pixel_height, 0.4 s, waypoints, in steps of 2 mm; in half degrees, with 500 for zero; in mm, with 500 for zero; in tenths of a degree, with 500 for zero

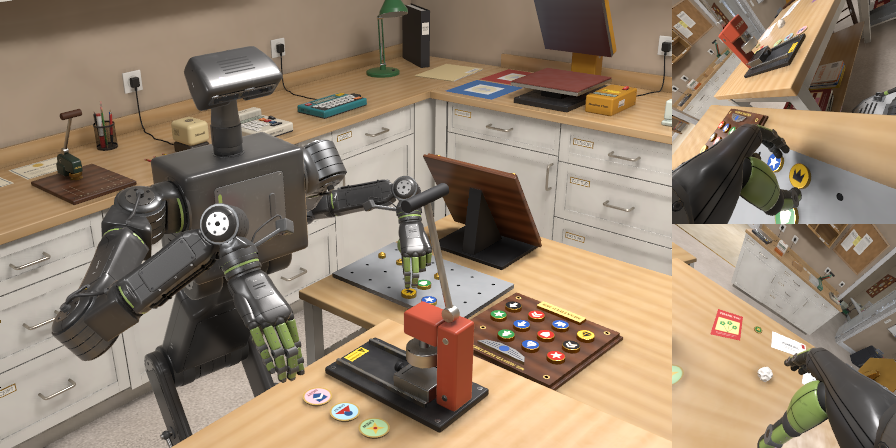R -123 708 1107, 0 100 0, 59 0 -80, 96, tips 15 -12 123, 21 106 124, 4 106 125, -13 107 122, -28 104 102. L 148 956 1831, 0 100 0, -11 0 99, 51, tips 15 -14 124, 23 -80 126, 7 -80 126, -10 -40 66, -21 -39 59. Base. Camera 1822, -2 40 92, 100 4 0

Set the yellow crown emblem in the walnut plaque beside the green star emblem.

R275352557t500500500 L409290413500500500499t500500500i500500500m500500500l499500500 B500500500
